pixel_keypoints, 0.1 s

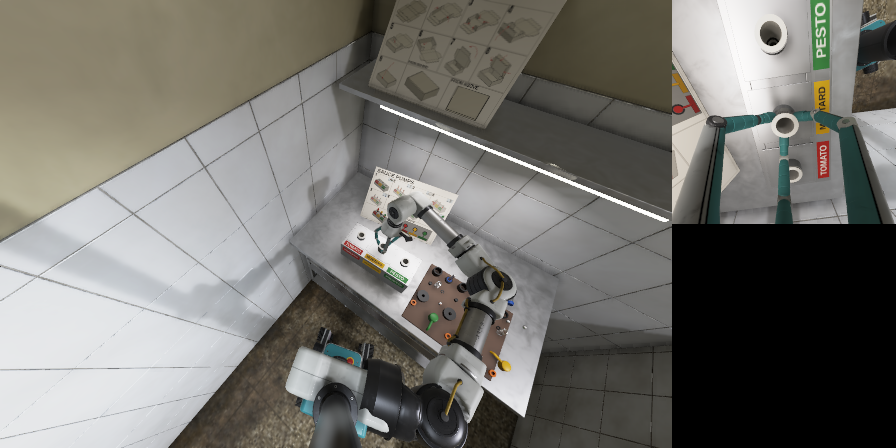R 219 105 1046, -5 55 83, -96 21 -19, 27, tips 0 -20 198, 18 11 199, -16 9 199. Base. Camera 1094, 0 -53 -85

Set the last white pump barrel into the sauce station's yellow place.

R552512502551530503540535500t500497500i501501500m498501500 B500500500
